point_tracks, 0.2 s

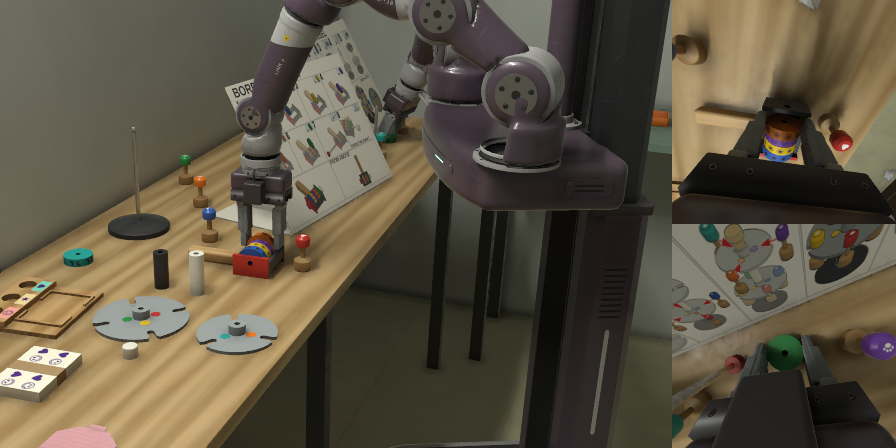R 130 -229 2326, -37 77 52, 51 -29 81, 49. L -127 26 1573, -1 93 36, 96 11 -25, 49. Base. Camera 643, 2 -93 -36
0: (405.1, 94.0, 2.264)
1: (379.3, 136.4, 2.298)
2: (392.0, 130.5, 2.354)
10: (260.4, 171.7, 1.531)
11: (280.4, 240.0, 1.565)
12: (242.9, 235.5, 1.582)
base: (0.000, 0.000, 0.000)

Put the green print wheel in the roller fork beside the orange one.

0: (405.3, 93.9, 2.264)
1: (379.8, 136.1, 2.300)
2: (391.8, 130.6, 2.352)
10: (260.5, 174.5, 1.532)
11: (279.3, 242.6, 1.566)
12: (243.9, 238.3, 1.583)
